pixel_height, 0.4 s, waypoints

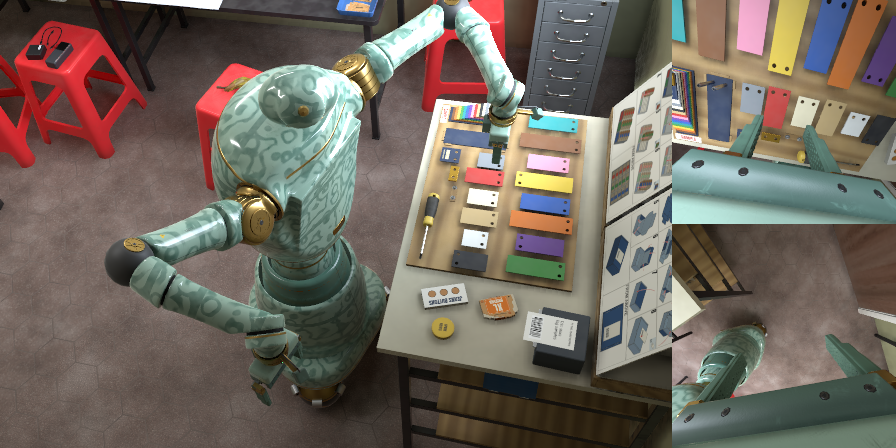R -254 1473 652, 0 100 0, -52 0 -86, 110. L 277 1545 1294, -1 100 0, -24 0 -97, 56. Base. Camera 1701, -8 82 57, 100 9 0

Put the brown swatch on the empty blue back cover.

R281376228 L540133127501500500500 B500500500
